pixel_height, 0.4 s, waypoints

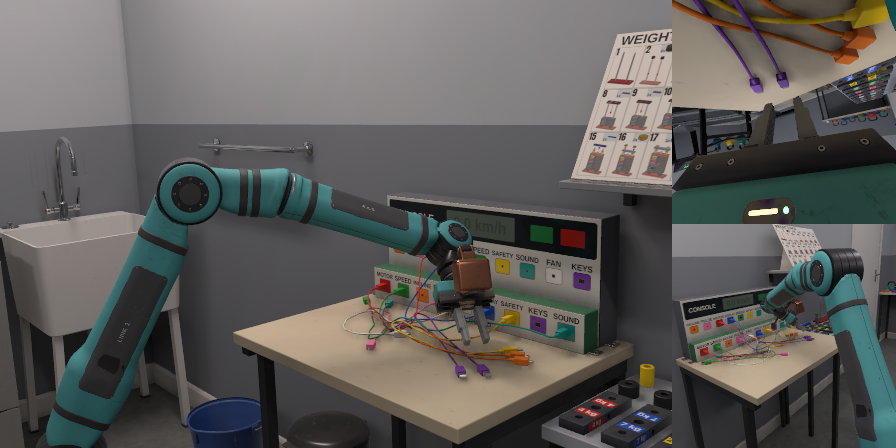R 250 467 1310, 11 67 -73, 99 0 15, 27. Camera 531, -1 18 98, 100 4 0

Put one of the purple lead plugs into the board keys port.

R478339060500501500500
